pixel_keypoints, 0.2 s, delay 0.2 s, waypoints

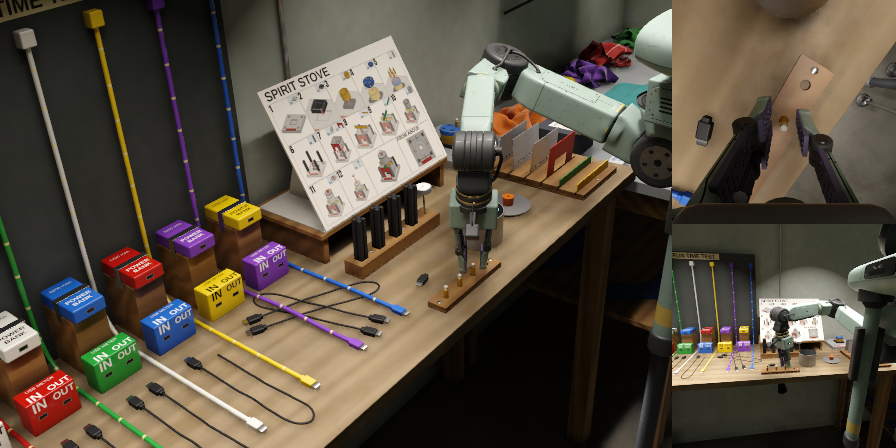R 259 66 1479, 10 77 63, 98 3 -20, 24. Base. Camera 1703, -8 -87 -49

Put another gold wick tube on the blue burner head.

R636480502628553501643554502 B500500500
